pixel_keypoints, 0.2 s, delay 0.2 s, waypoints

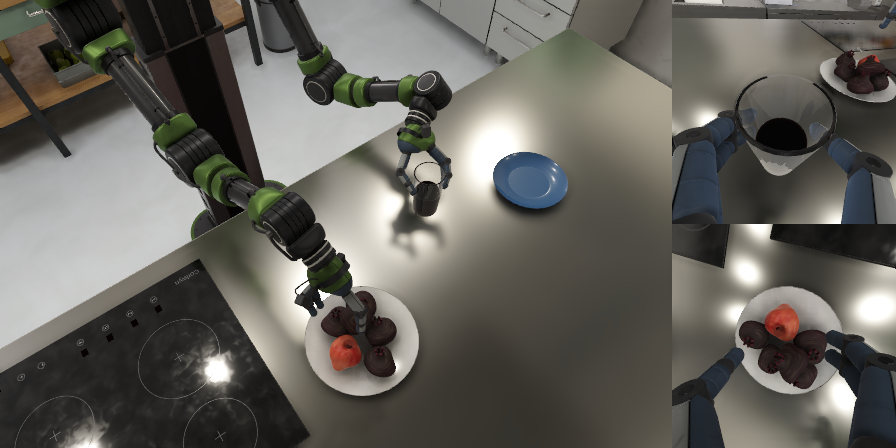R 3 182 983, 14 77 63, -81 -28 51, 89, tips 0 -54 146, 12 53 147, -12 53 147. L 219 -91 1190, 23 97 -9, -97 22 -9, 59, tips 0 37 145, 12 -38 146, -12 -40 146. Camera 1060, -5 -56 -83

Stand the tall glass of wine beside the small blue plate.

R492572500525652499478620501t500499500i500500500m500500500 L586347522591421522615409525t500479495i500518497m500520497
